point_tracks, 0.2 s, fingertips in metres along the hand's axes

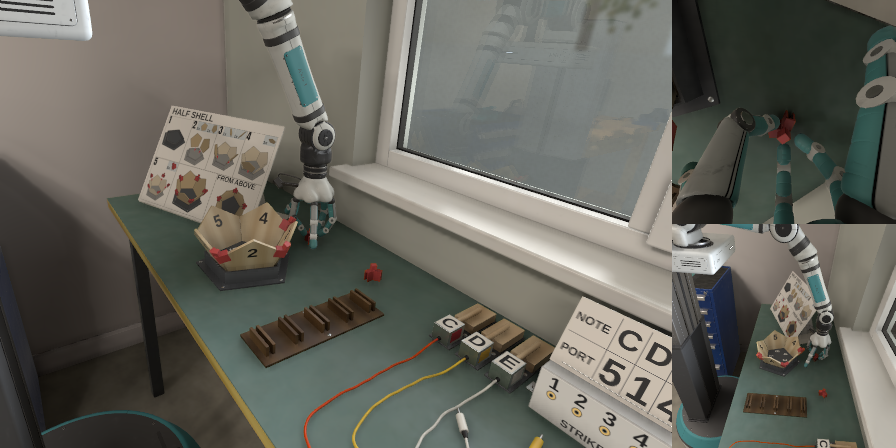R -62 16 1085, -7 92 39, 93 -9 36, 28, tips 0 -22 147, 113 -36 129, 13 18 146, -13 18 146, -113 -36 129. Base. Camera 486, 7 -91 -40
0: (313.5, 185.7, 1.038)
1: (302.8, 229.8, 1.077)
2: (320.0, 228.1, 1.094)
3 thumb: (0.000, -0.022, 0.147)
4 index: (0.113, -0.036, 0.129)
5 middle: (0.013, 0.018, 0.146)
6 ring: (-0.013, 0.018, 0.146)
7 little: (-0.113, -0.036, 0.129)
base: (0.000, 0.000, 0.000)

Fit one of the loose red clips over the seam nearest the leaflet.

0: (313.5, 185.7, 1.038)
1: (304.3, 229.7, 1.078)
2: (318.5, 228.2, 1.092)
3 thumb: (0.000, -0.017, 0.147)
5 middle: (0.011, 0.014, 0.146)
6 ring: (-0.011, 0.015, 0.146)
7 little: (-0.112, -0.036, 0.130)
